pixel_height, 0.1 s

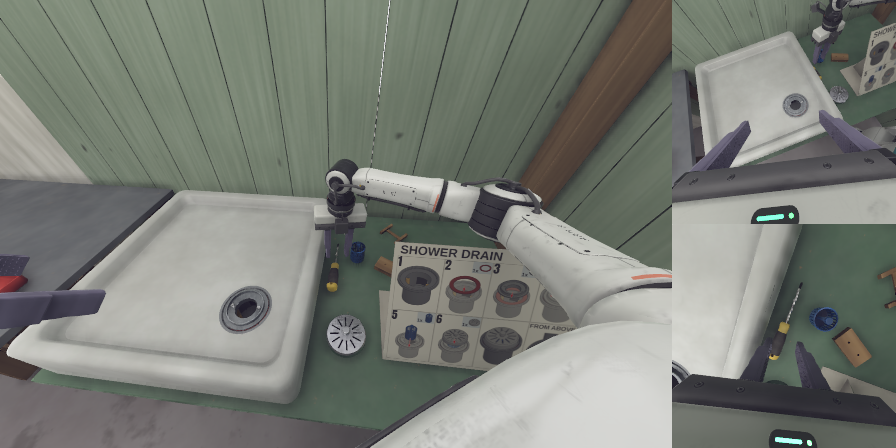R 4 510 441, -4 100 3, 99 4 12, 43. L -325 215 142, 19 81 55, 94 1 -34, 128. Base. Head -25 42. Camera 620, 0 67 74, 100 0 0

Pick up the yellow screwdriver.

R335246090498516497503 L043281405500500500500 B500500500 E501500
